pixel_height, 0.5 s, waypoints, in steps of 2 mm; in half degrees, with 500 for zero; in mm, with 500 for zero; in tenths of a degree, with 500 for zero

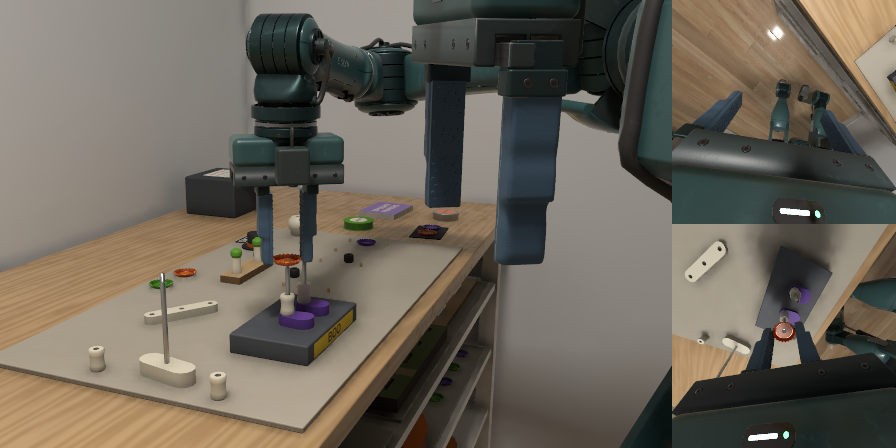R -51 205 728, -1 100 0, 97 1 24, 30. L 73 80 367, 0 100 0, -14 0 99, 110. Base. Camera 1165, 0 24 97, 100 0 0

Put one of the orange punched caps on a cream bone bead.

R287275466500500500494 L475207542 B500500500
